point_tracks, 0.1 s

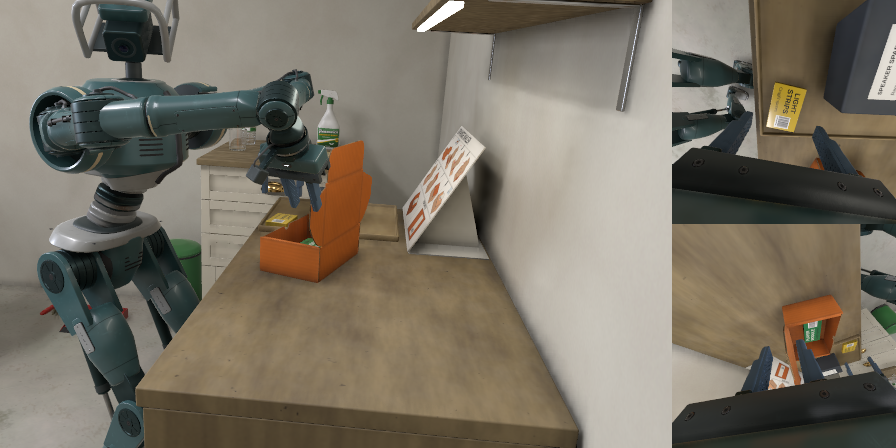R -56 -41 1066, 17 69 70, -91 -16 38, 34. L -141 -88 1536, -5 96 28, 96 12 -24, 84. Base. Camera 449, 5 -96 -28
0: (289.9, 149.0, 0.982)
1: (317.8, 202.9, 1.056)
2: (291.3, 198.4, 1.076)
10: (282.2, 143.6, 1.503)
11: (299.7, 191.5, 1.524)
12: (262.4, 187.1, 1.549)
base: (0.000, 0.000, 0.000)

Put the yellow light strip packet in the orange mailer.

0: (290.1, 149.1, 0.982)
1: (318.0, 203.0, 1.056)
2: (291.4, 198.5, 1.076)
10: (282.3, 146.2, 1.503)
11: (299.0, 194.0, 1.525)
12: (263.2, 189.7, 1.549)
